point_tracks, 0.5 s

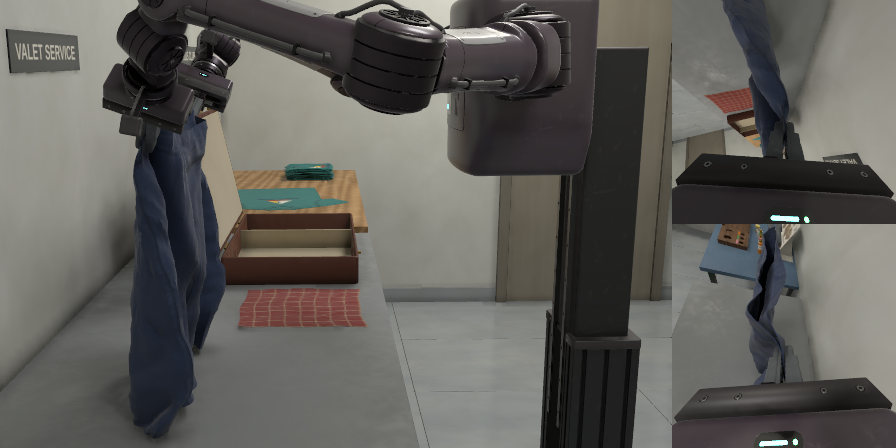R -279 -182 1386, -23 80 -55, -94 -33 -8, 3. L -275 -120 1101, -25 50 83, -94 -33 -8, 3. Base. Camera 571, 0 -98 -21
0: (203.8, 77.6, 1.453)
1: (188.2, 125.3, 1.387)
2: (176.0, 121.0, 1.385)
10: (148.5, 86.4, 1.001)
11: (137.3, 137.3, 1.100)
12: (152.8, 142.7, 1.102)
base: (0.000, 0.000, 0.000)

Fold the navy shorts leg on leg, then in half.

0: (203.9, 77.4, 1.453)
1: (187.5, 124.7, 1.387)
2: (177.0, 121.0, 1.385)
10: (148.6, 86.0, 1.000)
11: (138.3, 137.2, 1.099)
12: (151.9, 141.9, 1.101)
